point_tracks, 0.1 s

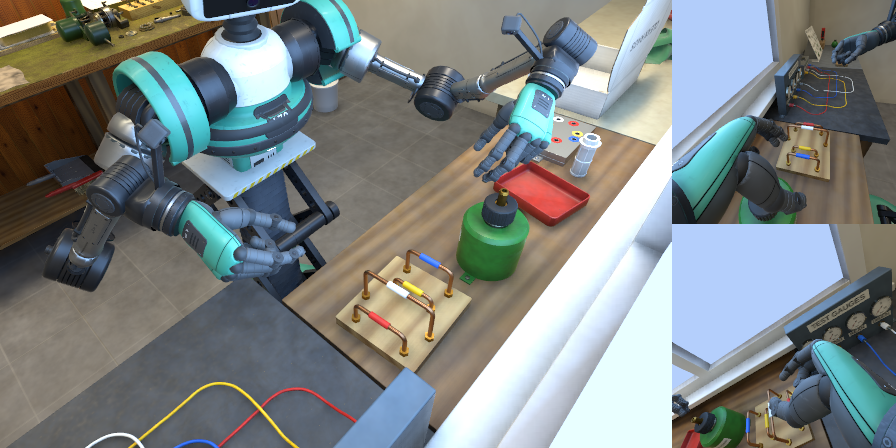R -60 21 575, 86 0 50, 33 75 -57, 14, tips 15 26 124, 15 67 125, 6 44 74, -10 41 66, -21 39 59. L 247 -111 736, -50 61 62, 16 -63 76, 74, tips 15 -2 124, 24 -91 126, 6 -91 125, -10 -40 66, -21 -39 59. Base. Camera 1544, -6 -72 -69
0: (196.2, 240.3, 0.515)
1: (286.0, 228.8, 0.585)
2: (293.2, 249.0, 0.566)
3: (0.015, 0.026, 0.124)
4: (0.015, 0.067, 0.125)
5: (0.006, 0.044, 0.074)
6: (-0.010, 0.041, 0.066)
7: (-0.021, 0.039, 0.059)
10: (537.4, 101.3, 0.662)
11: (479.1, 143.1, 0.772)
12: (484.2, 172.3, 0.701)
13: (0.015, -0.002, 0.124)
14: (0.024, -0.091, 0.126)
15: (0.006, -0.091, 0.125)
16: (-0.010, -0.040, 0.066)
17: (-0.021, -0.039, 0.059)
base: (0.000, 0.000, 0.000)

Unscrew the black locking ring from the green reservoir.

0: (253.2, 226.7, 0.520)
1: (330.2, 222.9, 0.601)
2: (339.9, 242.9, 0.579)
3: (0.015, 0.025, 0.124)
4: (0.016, 0.070, 0.125)
5: (0.006, 0.043, 0.075)
10: (535.7, 100.3, 0.642)
11: (492.8, 143.8, 0.762)
12: (482.2, 172.6, 0.699)
17: (-0.021, -0.040, 0.059)
